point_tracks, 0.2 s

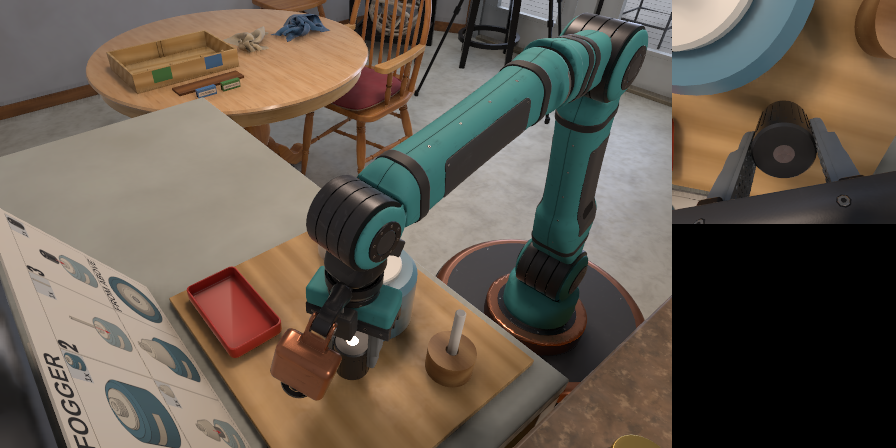R 22 171 677, 1 77 64, 91 26 -32, 49. Camera 635, -1 -77 -63
0: (352.8, 287.7, 0.601)
1: (328.4, 339.9, 0.688)
2: (374.9, 357.1, 0.666)

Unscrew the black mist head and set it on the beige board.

0: (352.6, 299.5, 0.614)
1: (332.3, 349.7, 0.701)
2: (370.7, 365.9, 0.680)
